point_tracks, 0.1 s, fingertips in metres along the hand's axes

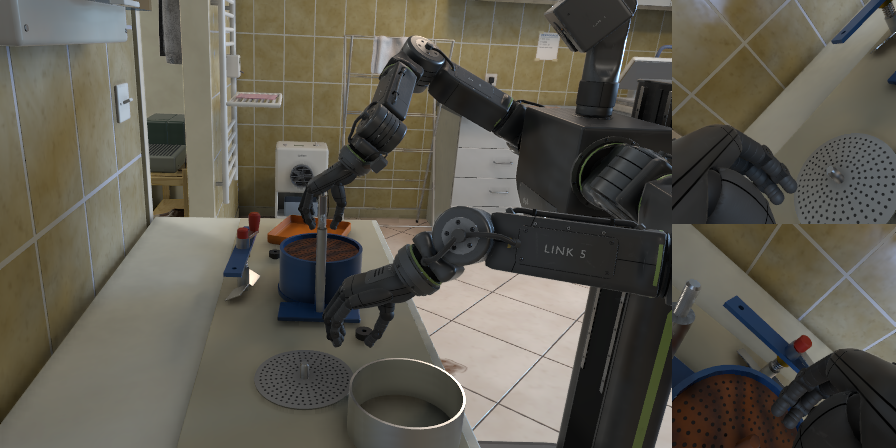R -24 -1 1010, -5 95 32, -100 -4 -3, 26, tips 13 20 104, 18 59 105, 3 58 106, -11 59 103, -24 61 92. L 26 145 714, -19 91 37, 97 24 -8, 25, tips 13 -20 104, 18 -58 106, 3 -58 105, -11 -60 102, -23 -61 92. Base. Camera 1275, 4 -95 -32
0: (324.6, 158.6, 0.972)
1: (334.3, 222.9, 1.011)
2: (309.6, 221.9, 1.010)
3 thumb: (0.013, 0.020, 0.104)
4 index: (0.018, 0.059, 0.105)
5 middle: (0.003, 0.058, 0.106)
6 ring: (-0.011, 0.059, 0.103)
7 little: (-0.024, 0.061, 0.092)
10: (374.7, 252.7, 0.669)
11: (371.4, 338.3, 0.713)
12: (337.8, 329.5, 0.716)
13 thumb: (0.013, -0.020, 0.104)
14 index: (0.018, -0.058, 0.106)
15 middle: (0.003, -0.058, 0.105)
16 ring: (-0.011, -0.060, 0.102)
17 little: (-0.023, -0.061, 0.092)
base: (0.000, 0.000, 0.000)

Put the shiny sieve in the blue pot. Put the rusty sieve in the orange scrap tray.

0: (324.5, 158.5, 0.972)
1: (334.4, 222.7, 1.011)
2: (309.5, 221.8, 1.010)
4 index: (0.018, 0.058, 0.105)
5 middle: (0.003, 0.058, 0.105)
6 ring: (-0.011, 0.060, 0.103)
7 little: (-0.024, 0.062, 0.092)
10: (327.7, 257.4, 0.710)
11: (336.4, 338.9, 0.751)
12: (303.5, 335.6, 0.751)
14 index: (0.018, -0.057, 0.106)
